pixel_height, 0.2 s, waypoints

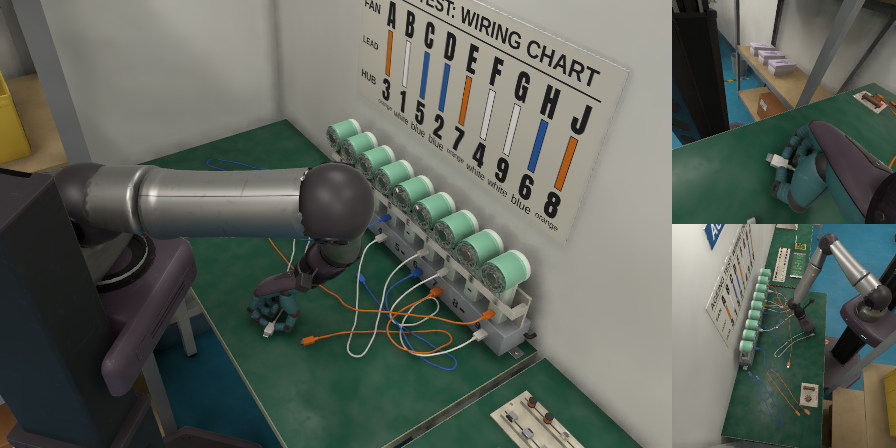R -118 903 722, -13 94 -32, -93 -1 36, 5, tips 18 30 107, 18 57 108, 6 44 73, -10 40 64, -21 39 58. Base. Camera 901, 1 66 75, 100 -1 0

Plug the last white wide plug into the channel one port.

R269328000500500500495t501517490i504482487m500500497r500500497l501500499 B500500500
